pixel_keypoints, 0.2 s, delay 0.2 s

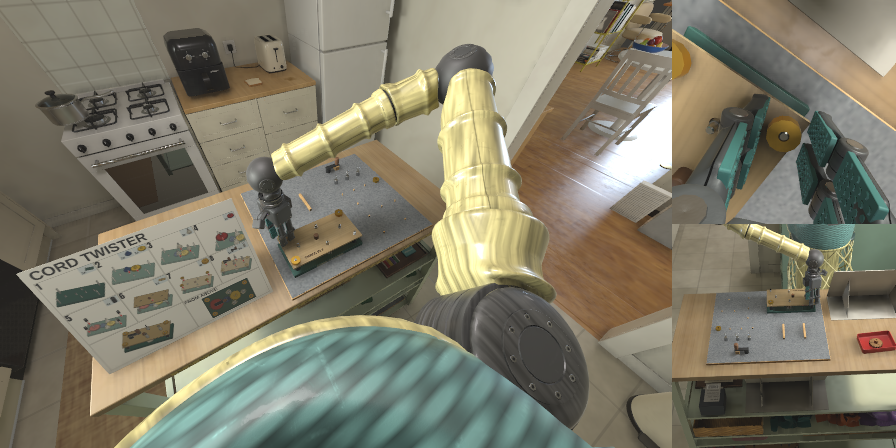R -169 32 765, 1 65 76, -75 -50 43, 36. Base. Head -36 50. Camera 1594, 0 -65 -76

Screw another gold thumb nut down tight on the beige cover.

R438474499454513518437515482 B500500500
